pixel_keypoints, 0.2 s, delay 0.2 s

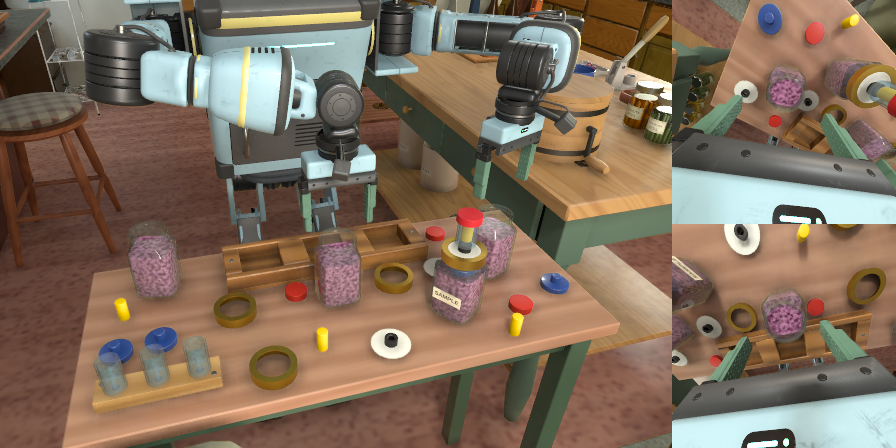R 4 -9 872, 0 84 54, -96 15 -24, 96. L 299 -76 927, 0 85 53, -80 31 -50, 110. Base. Camera 627, 0 -84 -54

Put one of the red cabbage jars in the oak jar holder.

R501403504533491503468506504 L676341500 B500500500
